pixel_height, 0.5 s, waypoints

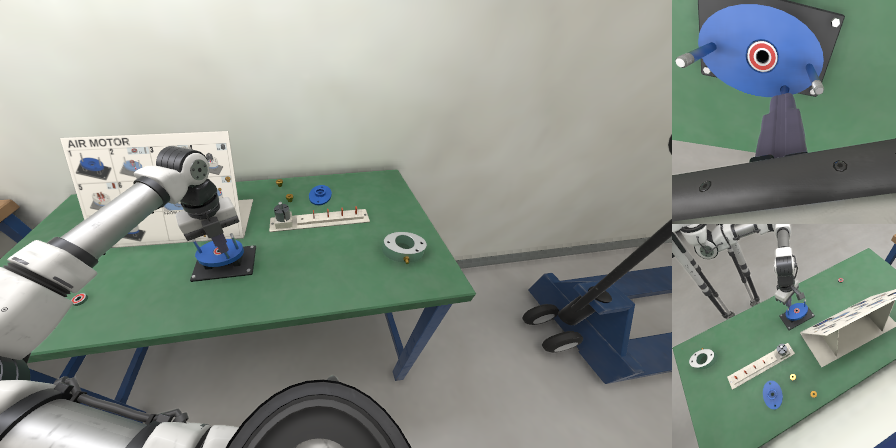R -280 449 398, -1 100 1, 84 0 55, 0. Camera 549, 0 68 73, 100 0 0

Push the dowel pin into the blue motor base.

R223247094499500499500
